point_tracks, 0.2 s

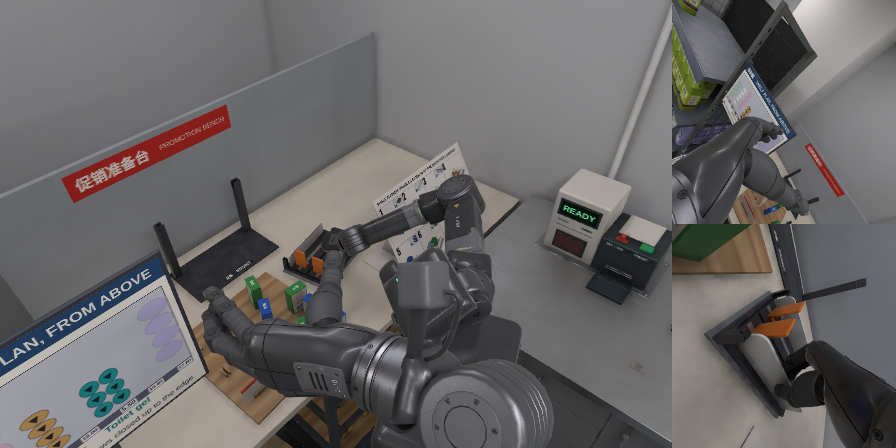R 16 93 1530, 32 32 89, -88 -26 41, 0, tips 15 40 125, 24 55 125, 6 54 126, -10 43 56, -22 42 51. L -57 53 453, -26 -47 85, 94 -31 12, 96, tips 15 12 123, 21 -106 124, 4 -106 125, -13 -107 122, -28 -104 102. Base. Camera 1999, -6 -76 -65
0: (327.5, 241.4, 1.423)
1: (343.0, 253.3, 1.526)
2: (337.4, 251.5, 1.534)
3: (0.015, 0.040, 0.125)
4: (0.024, 0.055, 0.125)
5: (0.006, 0.054, 0.126)
6: (-0.010, 0.043, 0.056)
7: (-0.022, 0.042, 0.051)
10: (299.9, 373.5, 0.352)
11: (332.7, 259.9, 0.460)
12: (213.9, 300.7, 0.446)
13: (0.015, 0.012, 0.123)
14: (0.021, -0.106, 0.124)
15: (0.004, -0.106, 0.125)
16: (-0.013, -0.107, 0.122)
17: (-0.028, -0.104, 0.102)
base: (0.000, 0.000, 0.000)

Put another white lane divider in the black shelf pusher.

0: (327.2, 243.2, 1.424)
1: (343.0, 254.2, 1.527)
2: (337.4, 252.4, 1.535)
3: (0.016, 0.053, 0.121)
4: (0.023, 0.049, 0.123)
5: (0.005, 0.048, 0.123)
6: (-0.011, 0.043, 0.056)
7: (-0.021, 0.041, 0.052)
10: (300.0, 373.2, 0.352)
11: (332.7, 259.8, 0.460)
12: (213.9, 300.5, 0.446)
